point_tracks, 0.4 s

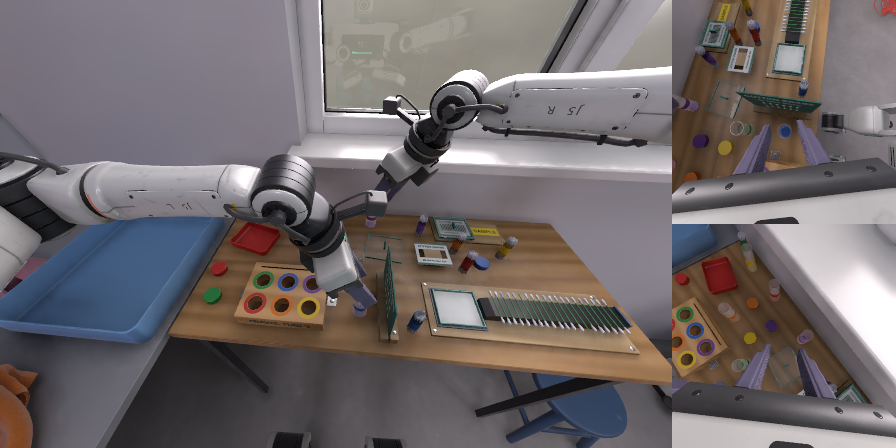R 101 -53 528, -26 45 85, 75 -46 47, 49. L 52 117 423, 41 59 69, 20 68 -70, 48. Base. Camera 490, 0 -72 -70
0: (404.7, 166.8, 0.425)
1: (367.7, 206.7, 0.512)
2: (387.2, 194.6, 0.544)
10: (336.5, 253.6, 0.339)
11: (368.0, 301.9, 0.399)
12: (357.6, 270.3, 0.446)
base: (0.000, 0.000, 0.000)

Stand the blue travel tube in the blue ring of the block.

0: (389.0, 171.7, 0.472)
1: (362.8, 195.6, 0.584)
2: (388.6, 193.7, 0.590)
10: (336.4, 253.6, 0.340)
11: (368.0, 301.9, 0.399)
12: (357.6, 270.3, 0.446)
